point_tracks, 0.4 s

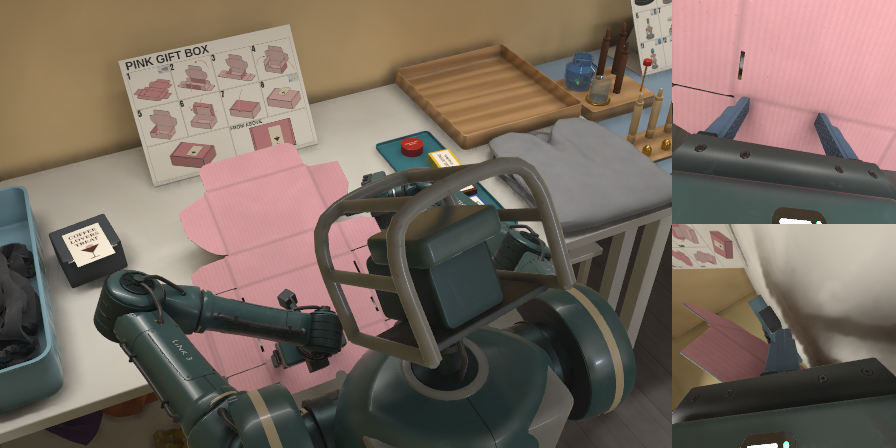R 4 -27 1601, -94 23 26, 32 87 36, 0. L -62 234 1368, -20 30 93, 91 -29 29, 90. Base. Camera 1823, -4 -77 -63
0: (390.3, 196.6, 1.569)
1: (335.2, 206.2, 1.598)
2: (338.2, 214.4, 1.605)
10: (312.3, 341.1, 1.256)
11: (328.6, 341.0, 1.384)
12: (272.8, 361.3, 1.353)
base: (0.000, 0.000, 0.000)

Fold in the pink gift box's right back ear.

0: (382.2, 199.7, 1.566)
1: (327.2, 208.8, 1.595)
2: (330.2, 217.2, 1.602)
10: (304.9, 319.0, 1.260)
11: (321.6, 321.0, 1.388)
12: (265.8, 340.7, 1.356)
